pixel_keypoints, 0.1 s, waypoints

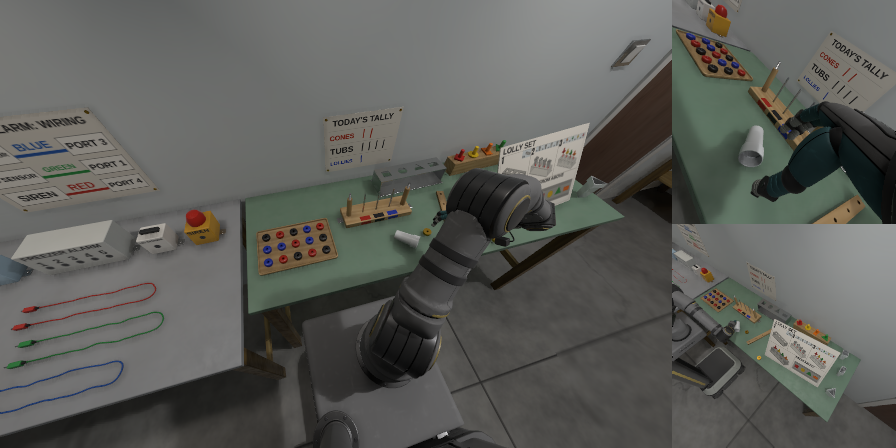R 336 24 690, -32 60 73, -66 -69 28, 65, tips 13 0 104, 18 78 106, 3 78 105. Base. Camera 694, 0 -60 -80

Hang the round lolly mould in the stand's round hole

R641480513614529507600498509t500500501i500501500m500500500 B500499500
